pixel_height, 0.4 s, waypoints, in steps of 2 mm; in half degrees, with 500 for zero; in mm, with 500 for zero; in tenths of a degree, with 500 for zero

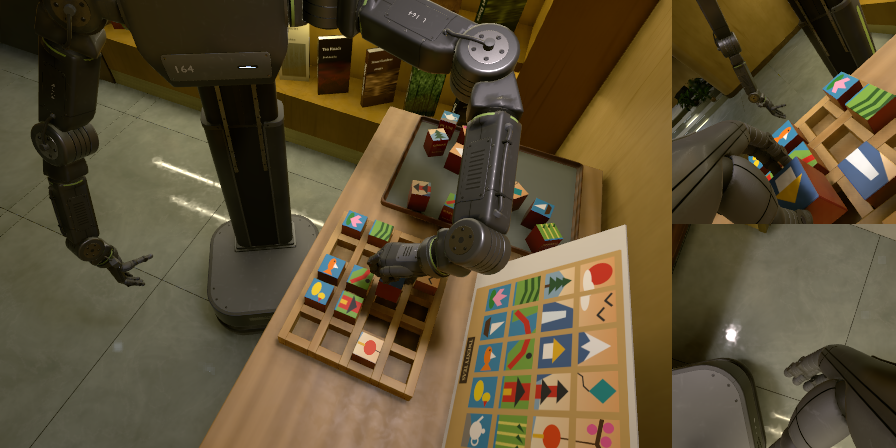R -522 1059 577, 63 61 49, -39 78 -48, 81, tips 13 -10 103, 18 89 104, 3 90 105, -11 90 102, -24 88 86. L 134 633 347, 0 100 0, 92 0 -39, 39, tips 13 -13 104, 20 -65 105, 5 -65 105, -8 -35 47, -18 -36 42. Base. Camera 1608, 4 81 59, 100 -4 0

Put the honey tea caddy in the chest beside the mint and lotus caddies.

R144269275500500500500t500500500i500500500r500500500 L391279476500500500486t501481496i499510498m500511497r500501501l500500500 B500500500
